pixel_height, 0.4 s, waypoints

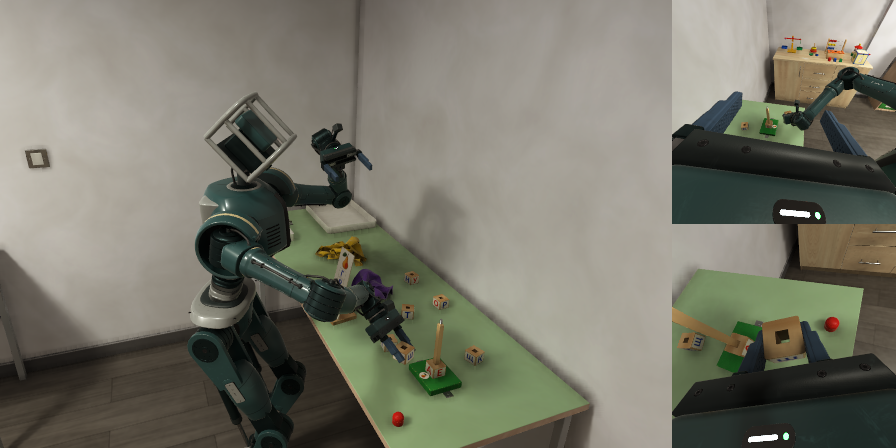R 211 869 1121, 59 62 -51, -66 1 -75, 44. L 59 437 1460, 48 29 -83, -88 19 -44, 110. Base. Camera 1013, 1 39 92, 100 -2 0

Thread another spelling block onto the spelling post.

R416316253500484500494 L352171576 B500500500
